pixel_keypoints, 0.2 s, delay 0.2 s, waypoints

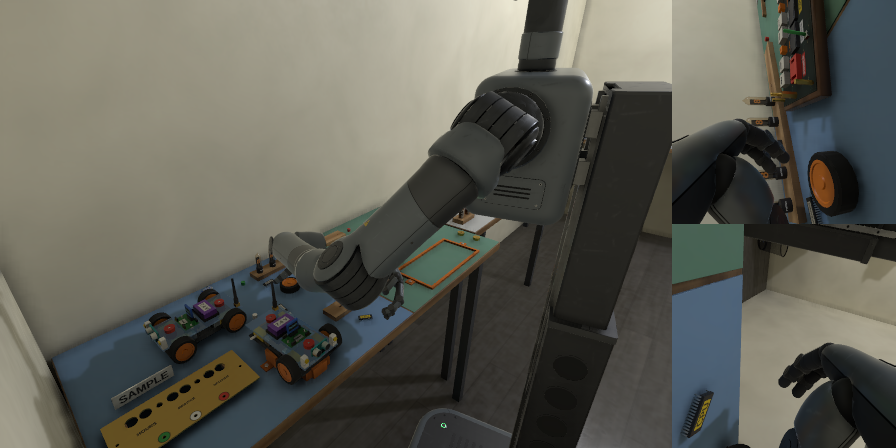R 90 194 896, -62 68 -38, 71 29 -64, 74, tips 17 1 124, 28 92 125, 6 92 124, -13 40 67. L -153 138 1080, -65 60 47, -24 42 -87, 76, tips 17 0 123, 28 -92 125, 6 -93 125, -13 -40 67. Base. Camera 632, -4 -91 -42

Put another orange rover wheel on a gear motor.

R563563499520603503552630496t500499500i500499500r500500499 L472534499443580503453557496t500499500i500500500m500500500r500500499 B500500500
